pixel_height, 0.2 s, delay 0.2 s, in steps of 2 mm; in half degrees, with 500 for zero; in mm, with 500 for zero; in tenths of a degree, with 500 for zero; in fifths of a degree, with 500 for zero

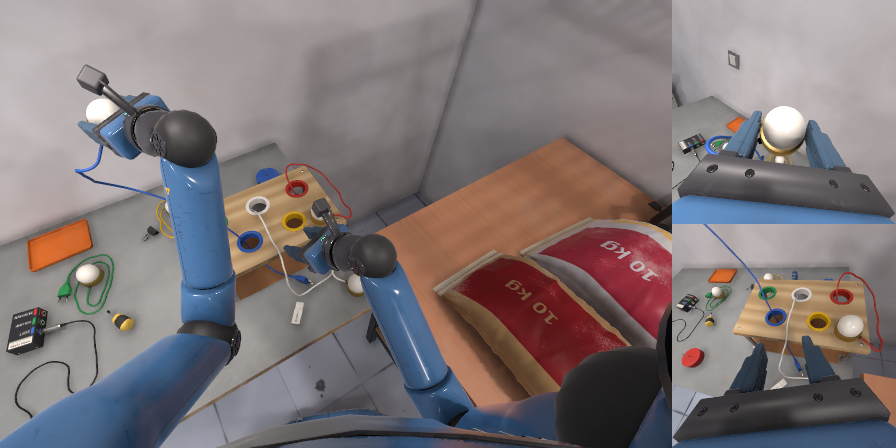R -76 602 374, -61 61 51, 64 0 77, 50. L -376 346 458, -81 24 54, 54 -8 84, 61. Base. Head -8 55. Camera 1733, 0 82 57, 100 0 0

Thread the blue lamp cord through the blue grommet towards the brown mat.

R300242565500500500500 L096164648490503507490 B500500500 E500500
